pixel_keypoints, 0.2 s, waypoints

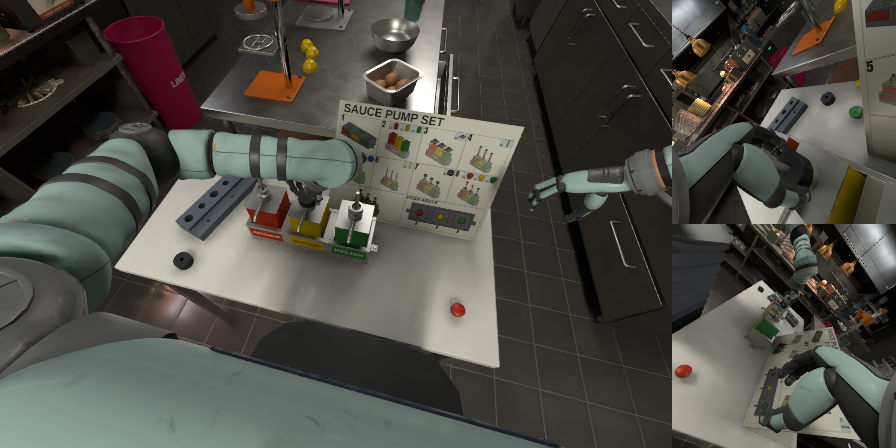R 396 -23 503, 0 53 85, -88 -40 26, 44, tips 12 11 105, 18 67 106, 3 67 106. L -68 -68 648, 0 53 85, 80 51 -33, 44, tips 13 -9 105, 20 -65 105, 6 -66 106. Base. Head 14 57. Camera 703, -1 -53 -85

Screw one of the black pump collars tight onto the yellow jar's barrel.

R767410501734491499693469502t500500500i500500500m500500500 L465400500484463503457448497t500504500i500494500m500495500 B500500500 E495500
